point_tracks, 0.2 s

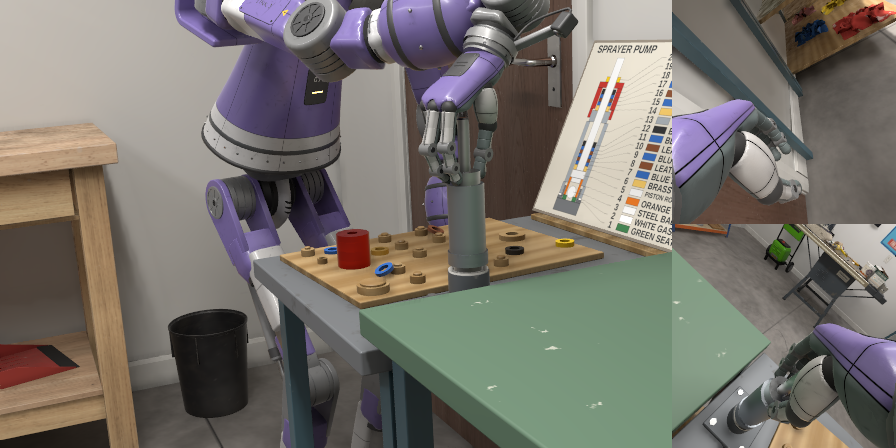R 152 -64 1034, 7 97 21, -83 18 -53, 28, tips 15 25 125, 23 68 125, 6 67 126, -10 43 56. L 318 271 1807, 7 97 22, -61 -13 78, 34, tips 15 -22 124, 21 -72 125, 4 -71 126, -12 -72 122. Base. Camera 1121, -7 -97 -22
0: (459.4, 65.6, 1.009)
1: (478.8, 165.8, 1.047)
2: (448.4, 171.8, 1.021)
3: (0.015, 0.025, 0.125)
4: (0.023, 0.068, 0.125)
5: (0.006, 0.067, 0.126)
6: (-0.010, 0.043, 0.056)
10: (487.7, 299.0, 1.780)
11: (479.7, 351.3, 1.828)
12: (499.5, 357.9, 1.786)
13: (0.015, -0.022, 0.124)
14: (0.021, -0.072, 0.125)
15: (0.004, -0.071, 0.126)
16: (-0.012, -0.072, 0.122)
base: (0.000, 0.000, 0.000)

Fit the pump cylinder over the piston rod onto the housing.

0: (460.0, 66.6, 1.007)
1: (477.8, 166.5, 1.049)
2: (449.2, 173.1, 1.019)
3: (0.013, 0.024, 0.124)
5: (0.006, 0.069, 0.125)
10: (487.7, 299.1, 1.780)
11: (479.7, 351.4, 1.828)
12: (499.5, 358.1, 1.786)
13: (0.015, -0.022, 0.125)
14: (0.021, -0.071, 0.125)
15: (0.004, -0.072, 0.126)
16: (-0.012, -0.073, 0.122)
